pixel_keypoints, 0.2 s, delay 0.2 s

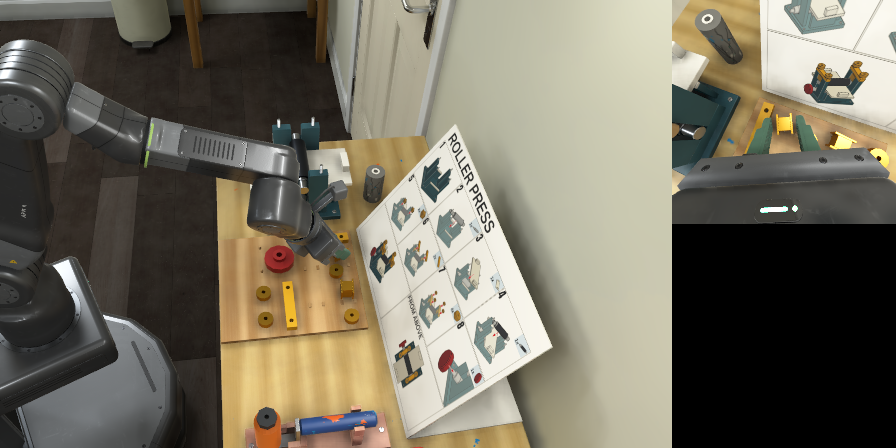R 2 40 1122, 43 28 85, 55 66 -50, 34. Base. Camera 937, 5 -63 -77

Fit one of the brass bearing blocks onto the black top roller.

R470506505493518505509547505 B500500500
